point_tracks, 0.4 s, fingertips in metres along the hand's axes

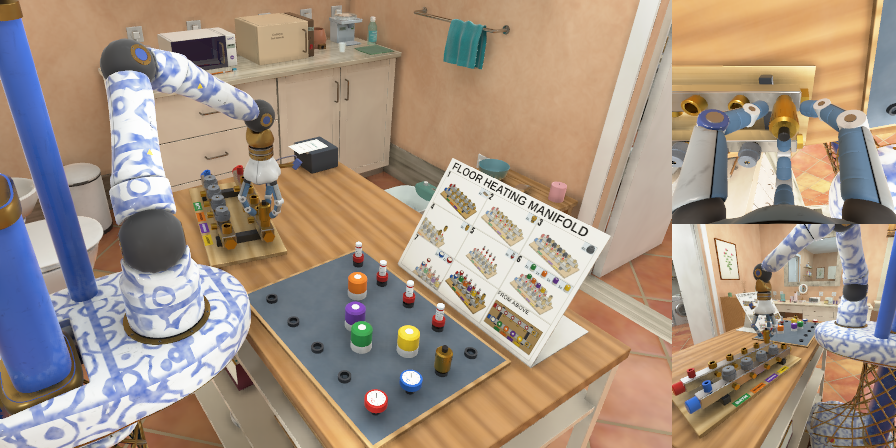R -185 -39 1371, -2 85 53, -17 51 -84, 41, tips 0 -29 147, 25 15 146, -25 14 146. Base. Camera 801, 1 -85 -52
0: (261.0, 165.8, 1.308)
1: (266.7, 202.3, 1.397)
2: (259.9, 214.0, 1.345)
3 thumb: (0.000, -0.029, 0.147)
4 index: (0.025, 0.015, 0.146)
5 middle: (-0.025, 0.014, 0.146)
base: (0.000, 0.000, 0.000)

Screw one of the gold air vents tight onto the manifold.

0: (260.7, 165.5, 1.307)
1: (256.9, 203.0, 1.391)
2: (269.7, 212.6, 1.350)
3 thumb: (0.000, -0.029, 0.146)
